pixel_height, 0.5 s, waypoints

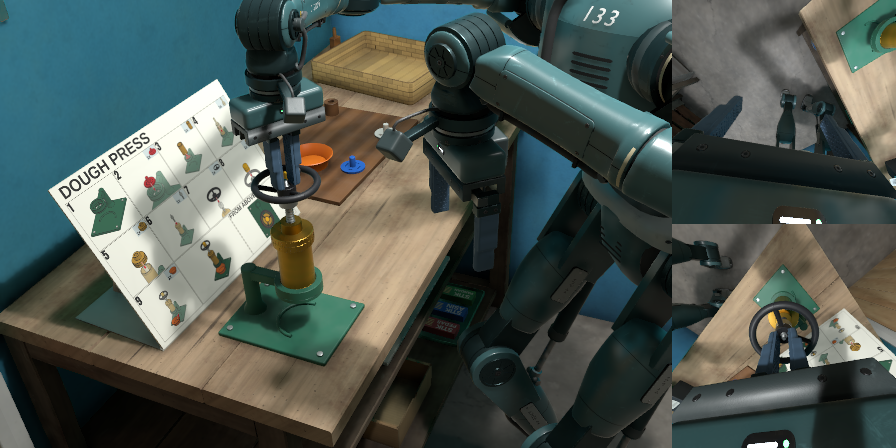R -106 507 869, -1 100 -1, -84 -2 -54, 13. L 102 491 701, 0 100 0, -27 0 96, 110. Base. Camera 767, -4 56 83, 100 8 0

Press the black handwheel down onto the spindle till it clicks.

R282166275501500499501 L457229275500500500500 B500500500
